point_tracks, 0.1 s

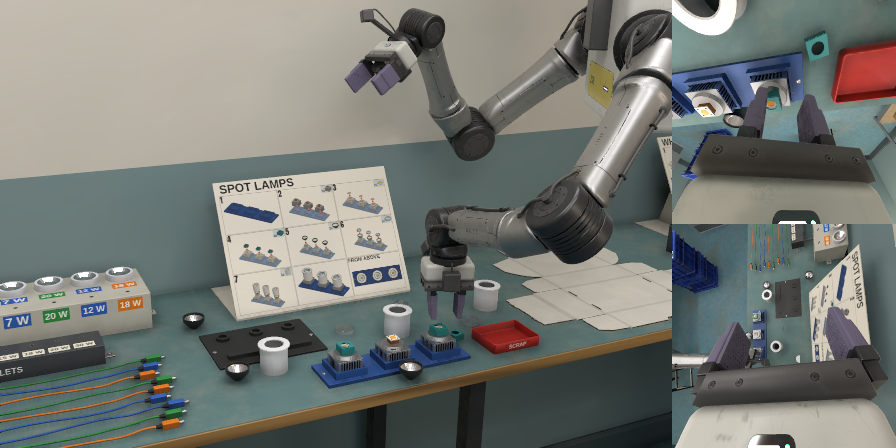R 63 -286 1685, -67 70 -23, -49 -18 85, 94. L 213 167 1613, -1 95 31, 100 -1 8, 39. Base. Camera 746, 1 -95 -31
0: (404.3, 44.1, 1.713)
1: (380.8, 83.5, 1.636)
2: (351.7, 81.4, 1.734)
10: (447.4, 251.0, 1.576)
11: (458.9, 308.5, 1.615)
12: (429.1, 309.1, 1.611)
base: (0.000, 0.000, 0.000)

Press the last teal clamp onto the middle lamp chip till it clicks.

0: (404.3, 44.1, 1.713)
1: (380.7, 83.5, 1.637)
2: (351.6, 81.4, 1.734)
10: (449.8, 249.3, 1.585)
11: (461.5, 307.5, 1.620)
12: (431.3, 306.2, 1.624)
